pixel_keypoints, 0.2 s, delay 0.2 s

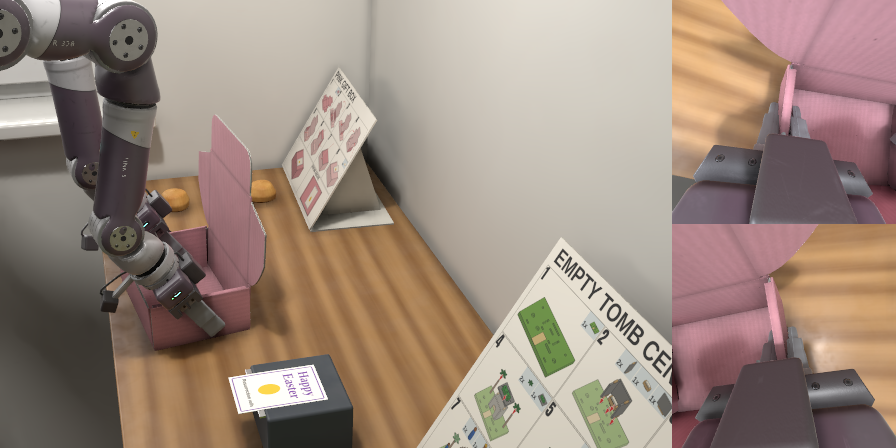R -189 147 1435, 51 63 59, 39 44 -81, 14. L -264 51 1602, 53 63 56, 38 41 -83, 17. Base. Camera 1673, 1 -89 -46

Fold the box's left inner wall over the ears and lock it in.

R327577504374639502379654504 L298474498345548501342536496 B500500500
